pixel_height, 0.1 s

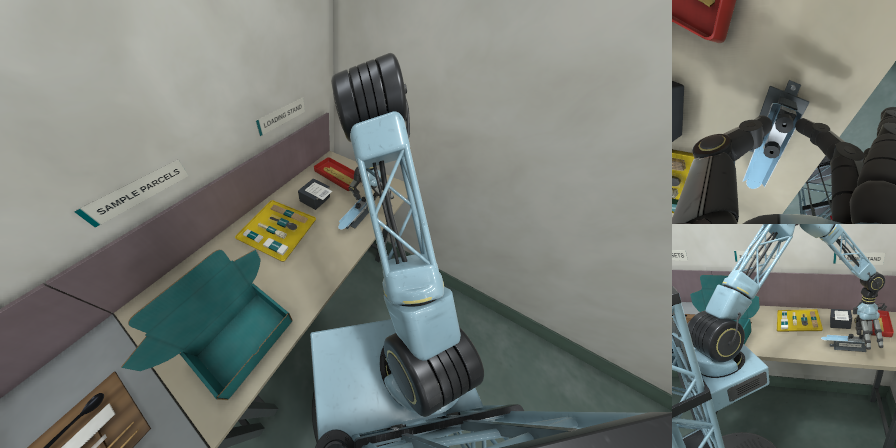R 134 738 774, -1 100 0, 96 1 -29, 31, tips 0 -28 176, 30 123 158, 0 26 178, -30 123 158. Camera 819, 0 77 64, 100 0 0

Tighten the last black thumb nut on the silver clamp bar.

R363196080500501500493t500504500i500501499m500495500r500502499
